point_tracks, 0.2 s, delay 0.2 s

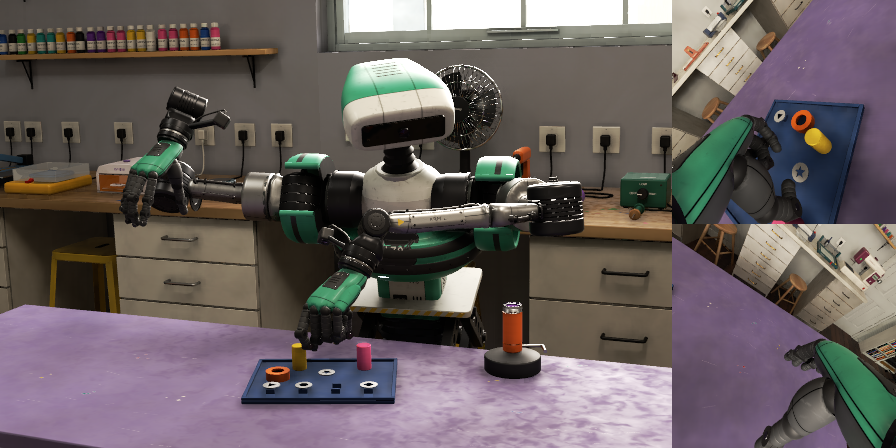R -324 -18 1918, 4 98 19, -55 18 -82, 96, tips 15 -12 123, 21 106 124, 4 106 125, -13 107 122, -28 104 102. L -16 210 1713, 3 98 19, 72 -15 68, 22, tips 16 -21 107, 17 -73 107, 6 -43 74, -10 -40 66, -21 -39 60. Base. Camera 1401, -3 -98 -19
0: (157.1, 149.2, 1.895)
1: (182.2, 207.9, 1.965)
2: (139.6, 218.7, 1.870)
3: (0.015, -0.012, 0.123)
4: (0.021, 0.106, 0.124)
5: (0.004, 0.106, 0.125)
6: (-0.013, 0.107, 0.122)
7: (-0.028, 0.104, 0.102)
10: (323.3, 279.0, 1.690)
11: (334.5, 345.9, 1.727)
12: (316.2, 351.9, 1.698)
13: (0.016, -0.021, 0.107)
14: (0.017, -0.073, 0.107)
15: (0.006, -0.043, 0.074)
16: (-0.010, -0.040, 0.066)
17: (-0.021, -0.039, 0.060)
base: (0.000, 0.000, 0.000)

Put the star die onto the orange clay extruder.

0: (157.0, 149.3, 1.894)
1: (182.2, 208.0, 1.965)
2: (139.6, 218.8, 1.870)
10: (323.9, 301.7, 1.696)
11: (335.2, 367.8, 1.734)
12: (316.7, 374.2, 1.705)
13: (0.017, -0.021, 0.106)
17: (-0.021, -0.039, 0.059)
